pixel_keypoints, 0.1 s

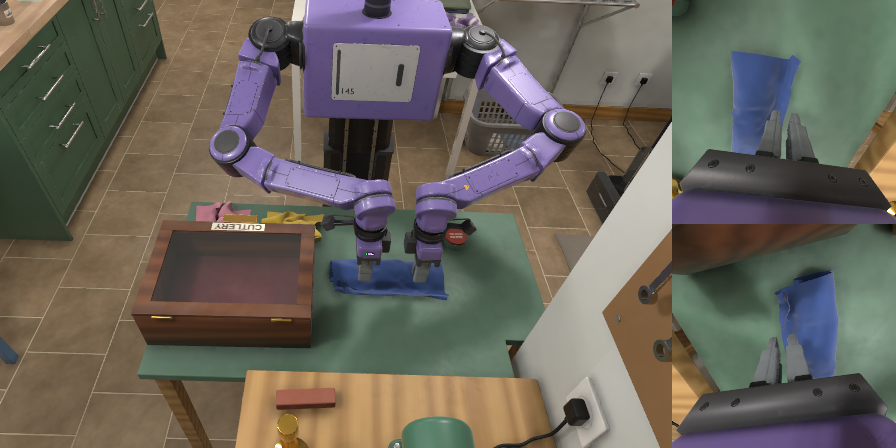R 65 109 1066, -4 74 67, 0 -67 74, 13. L 189 112 1068, -4 74 67, 0 67 -74, 13. Base. Camera 931, 4 -68 -73

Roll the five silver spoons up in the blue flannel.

R532511501528577501527561501 L591514501583579501581563501 B500500500
